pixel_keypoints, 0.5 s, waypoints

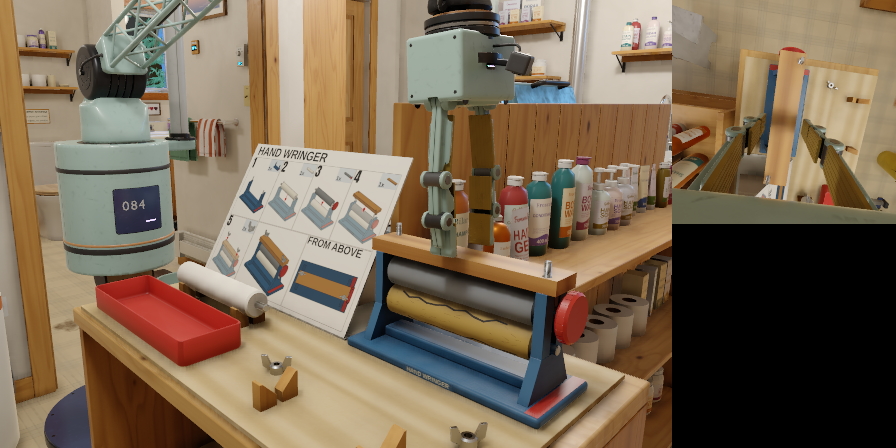R 164 10 705, 5 99 16, -73 15 -67, 72. Camera 358, 0 -98 -21

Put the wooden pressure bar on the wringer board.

R624406508
